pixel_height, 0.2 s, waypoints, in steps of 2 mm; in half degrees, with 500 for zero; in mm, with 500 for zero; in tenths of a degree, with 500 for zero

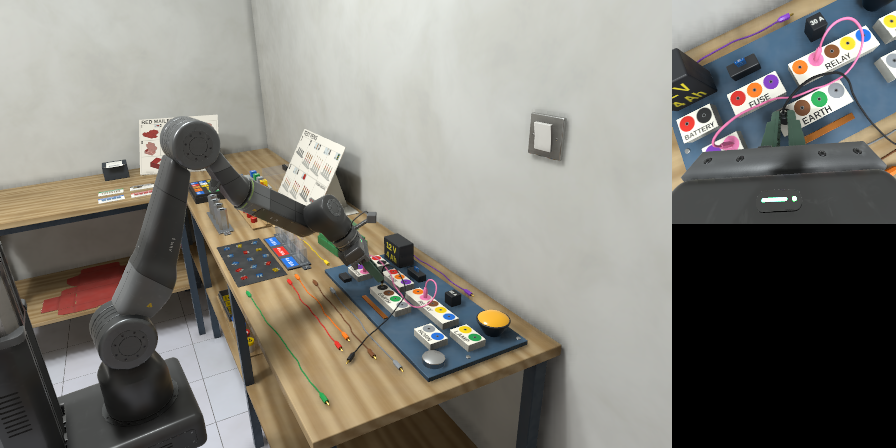R 73 616 1130, 57 82 2, 2 0 -100, 10. Base. Camera 1483, -2 38 92, 100 6 0

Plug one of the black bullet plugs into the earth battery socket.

R378276430500500500490 B500500500
